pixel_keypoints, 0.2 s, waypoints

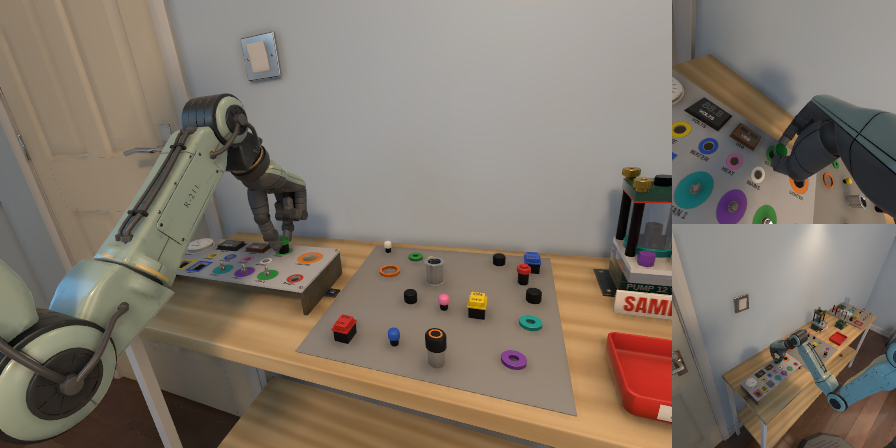R -103 25 694, 13 93 35, 42 -37 83, 10, tips 20 35 148, 21 75 150, 8 54 76, -13 51 68. Camera 333, -12 -93 -35

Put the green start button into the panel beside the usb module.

R434430502443524508449517496t501511497i502488496m500500500r500500500
